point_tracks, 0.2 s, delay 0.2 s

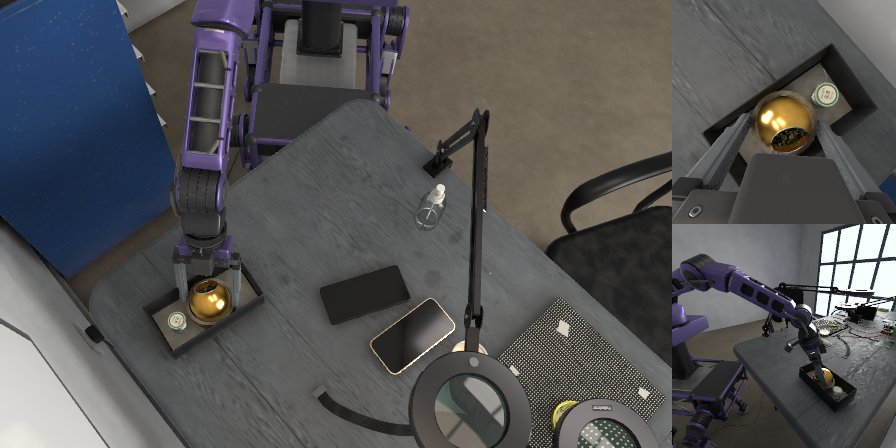R -224 128 1045, -10 74 67, -99 -10 -3, 80. Camera 1064, 6 -42 -90
0: (205.3, 247.4, 0.964)
1: (236.9, 298.0, 1.046)
2: (180.6, 292.5, 1.043)

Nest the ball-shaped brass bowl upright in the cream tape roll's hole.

0: (201.5, 216.9, 0.914)
1: (235.3, 271.4, 0.998)
2: (176.2, 265.5, 0.995)
